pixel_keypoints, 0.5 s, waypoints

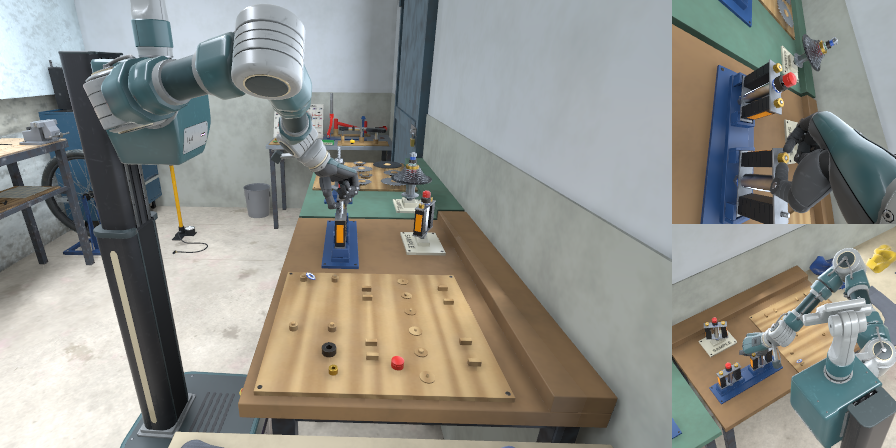R 18 -38 964, 27 95 16, 60 -30 74, 6, tips 18 32 106, 18 63 108, 6 43 71, -10 41 62, -22 40 56. Base. Camera 440, 1 -92 -38

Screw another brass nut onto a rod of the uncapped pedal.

R493407499502479497510474503t500500501i500500500m500500503r500500504l501500503 B500500501
